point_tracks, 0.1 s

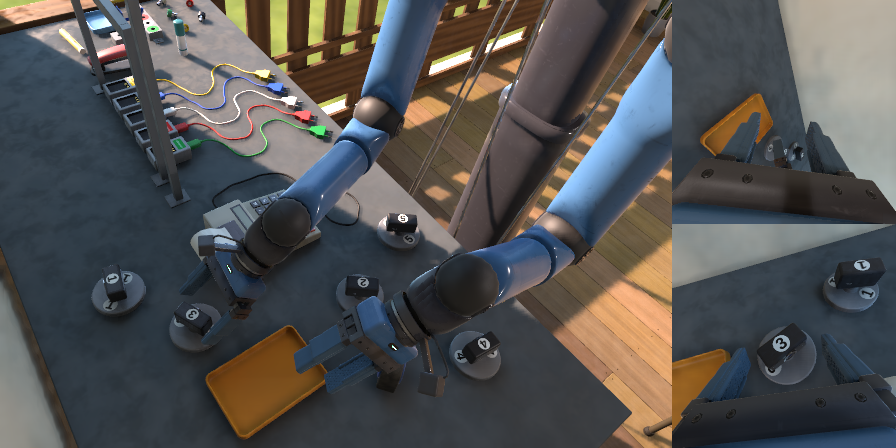R -229 150 833, -68 68 27, -50 -70 50, 94. L -22 194 652, -81 54 22, -55 -58 -61, 60. Base. Camera 1678, 9 -62 -78
0: (244.2, 264.8, 0.800)
1: (212.3, 339.3, 0.804)
2: (187.6, 285.9, 0.861)
10: (394.9, 325.2, 0.626)
11: (300.8, 357.2, 0.628)
12: (335.3, 381.2, 0.677)
base: (0.000, 0.000, 0.000)

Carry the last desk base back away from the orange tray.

0: (239.6, 272.2, 0.808)
1: (208.0, 346.0, 0.812)
2: (183.8, 292.6, 0.869)
10: (394.8, 325.3, 0.626)
11: (300.7, 357.3, 0.628)
12: (335.2, 381.3, 0.677)
